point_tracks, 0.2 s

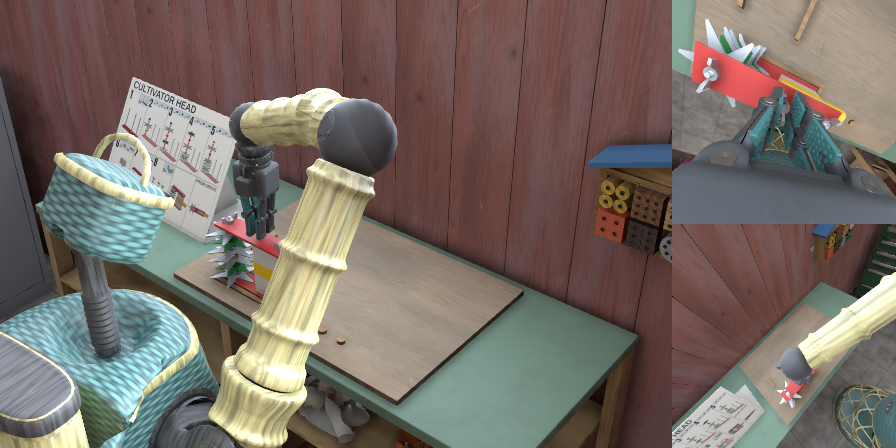R -157 3 1872, 2 85 53, 84 27 -46, 13. Camera 1194, -3 -84 -54
0: (255.0, 173.8, 1.808)
1: (252.8, 222.5, 1.879)
2: (265.6, 226.8, 1.864)

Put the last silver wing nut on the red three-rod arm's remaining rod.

0: (255.0, 173.8, 1.808)
1: (255.9, 221.1, 1.884)
2: (262.6, 228.3, 1.860)
